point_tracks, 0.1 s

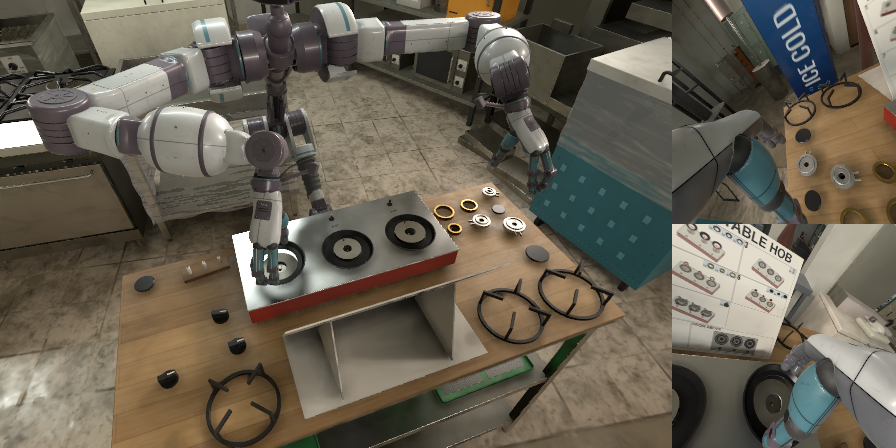R -139 79 914, 3 67 74, -19 73 -65, 99, tips 21 -2 153, 34 116 155, 9 120 155. L 490 -137 1064, 2 71 70, -56 -57 60, 116, tips 21 11 153, 33 -123 156, 9 -128 154. Base. Camera 817, -2 -71 -70
0: (267.4, 222.4, 0.825)
1: (282.8, 237.4, 0.953)
2: (268.1, 277.7, 0.875)
3: (0.021, -0.002, 0.153)
4: (0.034, 0.116, 0.155)
5: (0.009, 0.120, 0.155)
10: (529.2, 134.2, 0.980)
11: (494.9, 160.8, 1.105)
12: (536.5, 185.5, 1.023)
13: (0.021, 0.011, 0.153)
14: (0.033, -0.123, 0.156)
15: (0.009, -0.128, 0.154)
base: (0.000, 0.000, 0.000)

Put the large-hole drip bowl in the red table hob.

0: (268.1, 224.6, 0.828)
1: (282.2, 241.3, 0.952)
2: (269.4, 276.7, 0.884)
3: (0.022, 0.012, 0.155)
4: (0.033, 0.108, 0.155)
5: (0.009, 0.114, 0.155)
10: (529.2, 134.3, 0.980)
11: (496.7, 161.9, 1.100)
12: (534.3, 184.2, 1.027)
13: (0.021, 0.002, 0.154)
14: (0.033, -0.119, 0.155)
15: (0.009, -0.119, 0.154)
